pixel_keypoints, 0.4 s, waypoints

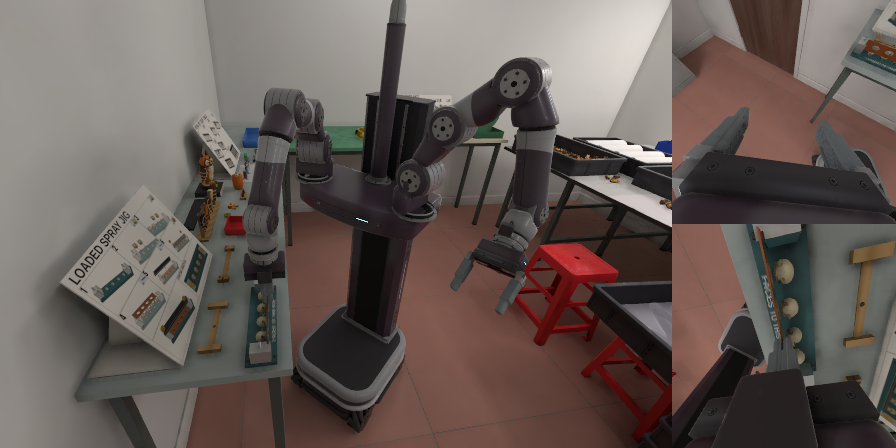R -175 183 815, -4 86 51, -98 5 -17, 1. L 304 155 687, -56 82 -12, -60 -31 74, 94. Base. Camera 650, 4 -86 -51

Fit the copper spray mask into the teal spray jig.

R428554507434609505429610507 L667537500616588500665625500 B500500500
